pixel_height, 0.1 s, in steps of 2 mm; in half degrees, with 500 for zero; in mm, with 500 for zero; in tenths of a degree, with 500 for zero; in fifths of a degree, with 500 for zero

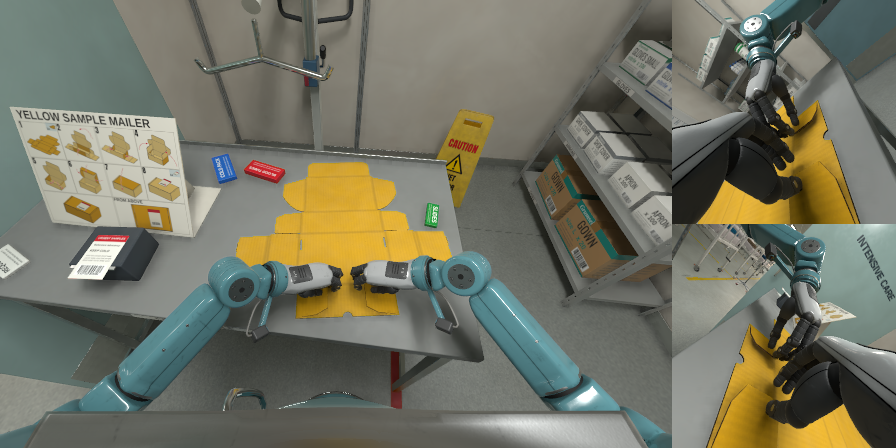R 71 560 256, -25 95 18, -92 -29 25, 19, tips 14 29 124, 21 63 126, 4 64 125. L -23 560 251, 24 95 19, -90 29 -31, 20, tips 14 -29 124, 21 -63 125, 4 -63 126. Base. Head 0 52. Camera 1452, 0 79 62, 100 0 0

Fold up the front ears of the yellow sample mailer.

R375280460511492492500t500499500i500500500m500500501 L317282461511507509499t500500500i500500501m500500500 B500500500
